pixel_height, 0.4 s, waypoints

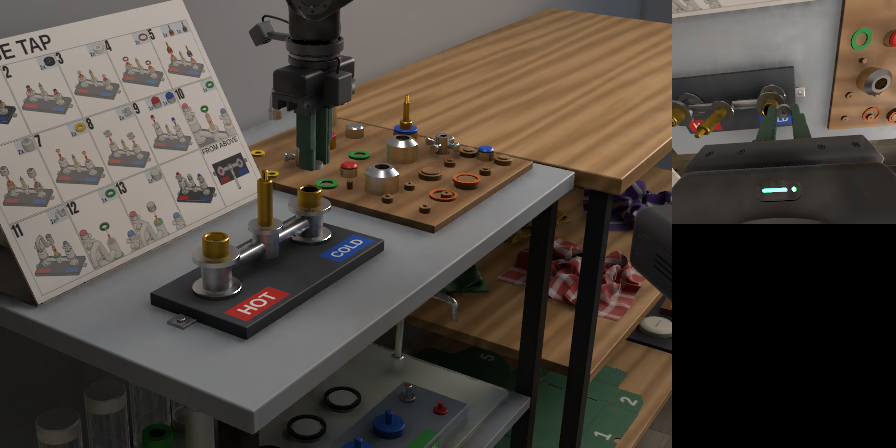R -22 432 1203, 0 100 1, 57 -1 82, 20. Base. Camera 546, 1 40 92, 100 -1 0

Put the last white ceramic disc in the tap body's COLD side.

R309170105499500500494 B500500500
